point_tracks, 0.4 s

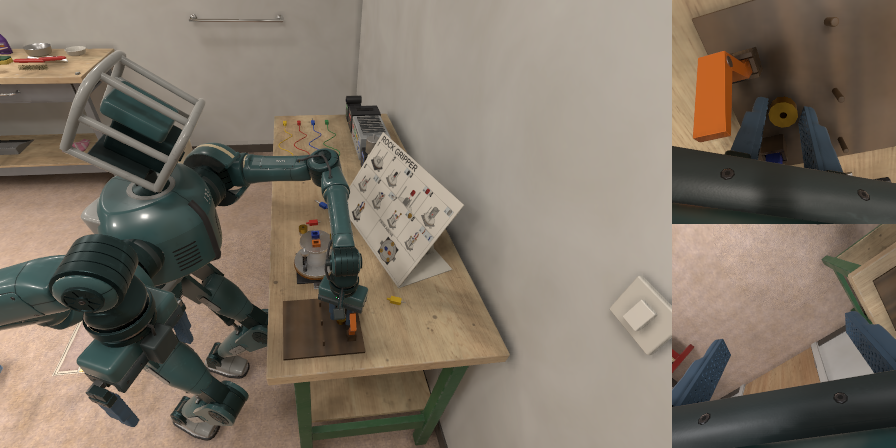R -244 205 495, -3 75 66, 29 -62 73, 110. L 13 240 927, -4 75 66, -94 -26 24, 31. Base. Camera 820, 3 -75 -66
0: (127.1, 322.5, 0.416)
1: (124.1, 420.5, 0.448)
2: (185.6, 332.3, 0.543)
10: (342.5, 286.3, 0.848)
11: (331.0, 312.8, 0.933)
12: (349.6, 319.1, 0.921)
base: (0.000, 0.000, 0.000)

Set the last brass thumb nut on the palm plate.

10: (342.5, 285.5, 0.846)
11: (334.1, 313.2, 0.929)
12: (346.5, 317.4, 0.921)
